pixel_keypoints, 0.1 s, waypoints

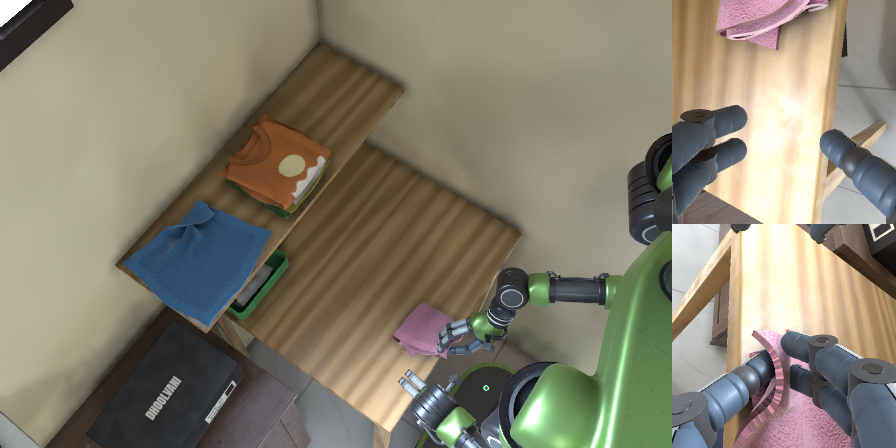R 266 298 1667, -79 47 39, -61 -67 -43, 1, tips 0 -11 147, 12 7 149, -12 7 147. L 192 387 1620, -25 -13 96, 69 67 27, 46, tips 0 32 145, 12 -31 146, -12 -31 146. Base. Camera 2493, -4 -44 -90

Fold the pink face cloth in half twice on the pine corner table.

R654634492613666495609661497t500517492i500485493m500489495 L600772500590756500570728499t500500500i500500500m500500500 B500500500
